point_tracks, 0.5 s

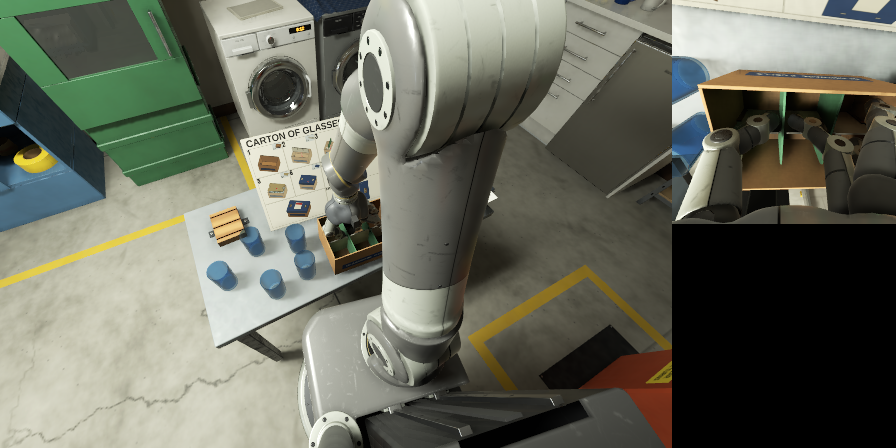R 33 22 809, 5 52 85, 92 -35 16, 11, tips 0 -19 175, 30 110 169, 0 15 178, -30 107 169. Base. Camera 772, 0 -54 -84
0: (345.1, 207.7, 0.707)
1: (341.2, 232.0, 0.807)
2: (350.6, 228.4, 0.812)
3: (0.000, -0.019, 0.175)
4: (0.030, 0.110, 0.169)
5: (0.000, 0.015, 0.178)
6: (-0.030, 0.107, 0.169)
base: (0.000, 0.000, 0.000)

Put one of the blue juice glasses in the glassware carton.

0: (347.0, 205.7, 0.703)
1: (341.0, 231.1, 0.801)
2: (350.9, 227.6, 0.808)
4: (0.030, 0.125, 0.157)
5: (0.000, 0.016, 0.178)
6: (-0.030, 0.124, 0.157)
